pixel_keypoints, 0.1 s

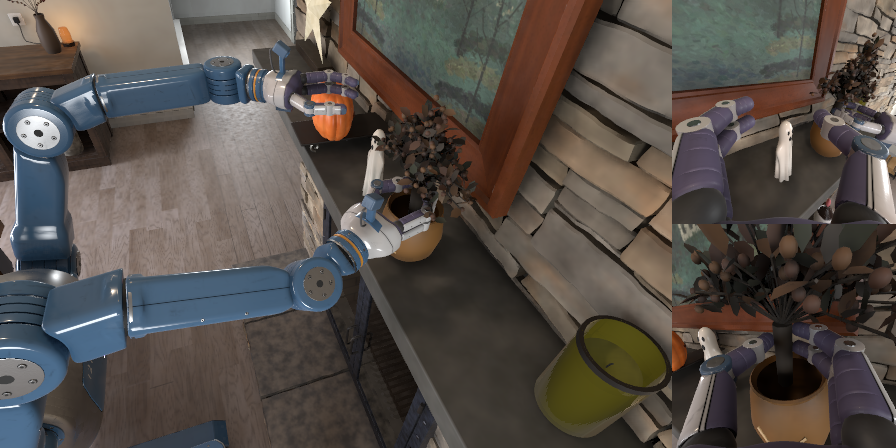R 128 -55 627, 70 -58 43, 72 54 -44, 18, tips 0 -19 145, 12 17 147, -12 16 147. L 15 -227 716, 96 20 -18, -26 66 -70, 66, tips 0 42 146, 12 -41 147, -12 -41 147. Camera 1963, 4 -72 -69

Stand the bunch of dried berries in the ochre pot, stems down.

R529519511573445499585456510t500511495i500490497m500490497 L445297500501328497513295503t500500500i500499500m500499500
